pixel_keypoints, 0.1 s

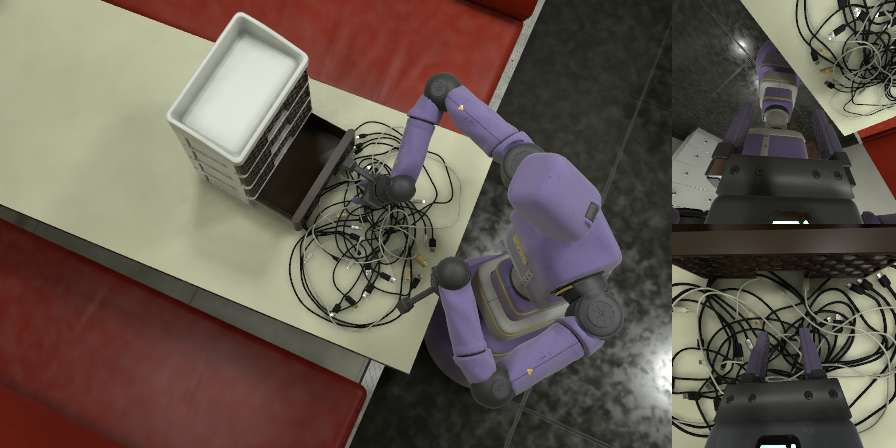R 59 -74 1903, -45 2 89, 40 -89 22, 34. L 220 141 1672, 3 28 96, -35 -90 27, 68. Camera 1883, -2 -28 -96

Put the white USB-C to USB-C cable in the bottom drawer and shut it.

R559452498536477501542449500 L611582500
